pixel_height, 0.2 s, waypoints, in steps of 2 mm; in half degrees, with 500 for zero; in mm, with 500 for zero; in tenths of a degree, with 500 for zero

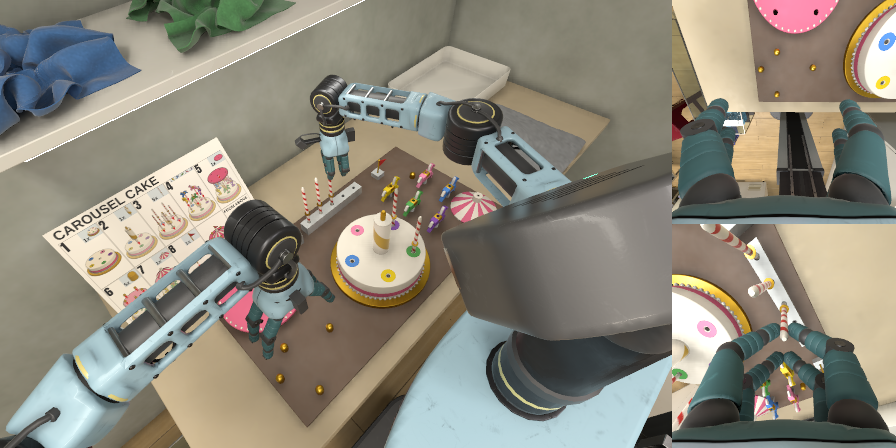R -38 650 684, 0 100 0, -25 0 97, 5, tips 18 -10 132, 19 11 132, -19 7 132, -19 -7 132. L -103 545 238, 0 100 0, 72 0 69, 112, tips 19 66 131, 19 -66 131, -19 -66 131, -19 66 131. Base. Camera 1664, -5 79 61, 100 6 0

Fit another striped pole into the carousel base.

R335168512500500500495t500511495i500483492m500487492r500513492 L292315559 B500500500
